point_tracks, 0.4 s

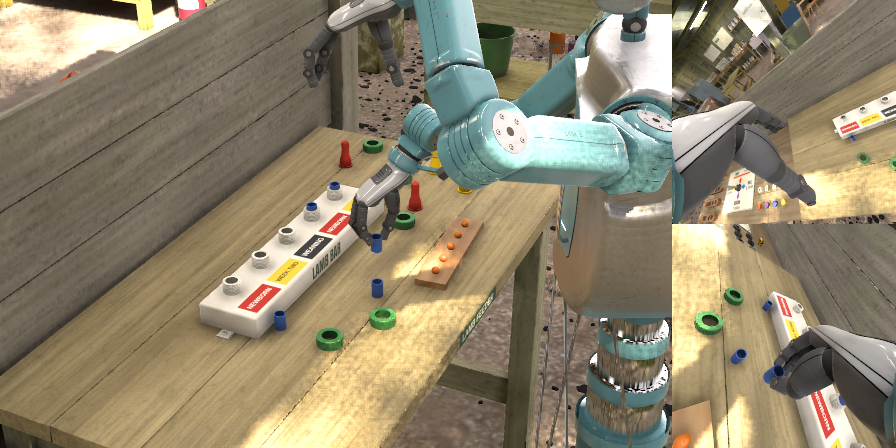R 76 21 2011, 3 87 48, -95 17 -25, 13, tips 15 34 124, 24 64 125, 6 60 124. L 28 -207 1521, 2 87 49, 99 6 -15, 96, tips 15 12 123, 21 -106 124, 4 -106 125. Base. Camera 1087, -2 -87 -48
0: (375.3, 176.5, 1.953)
1: (384.3, 232.5, 2.015)
2: (367.7, 235.7, 2.007)
3: (0.015, 0.034, 0.124)
4: (0.024, 0.064, 0.125)
5: (0.006, 0.060, 0.124)
10: (353.9, -7.2, 1.462)
11: (396.1, 77.6, 1.512)
12: (314.6, 74.4, 1.530)
13: (0.015, 0.012, 0.123)
14: (0.021, -0.106, 0.124)
15: (0.004, -0.106, 0.125)
base: (0.000, 0.000, 0.000)

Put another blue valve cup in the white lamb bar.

0: (324.2, 158.2, 1.975)
1: (331.3, 214.9, 2.036)
2: (320.7, 216.4, 2.031)
3: (0.017, 0.043, 0.121)
4: (0.023, 0.057, 0.123)
5: (0.006, 0.059, 0.124)
10: (353.8, -7.0, 1.462)
11: (396.0, 77.7, 1.512)
12: (314.6, 74.6, 1.530)
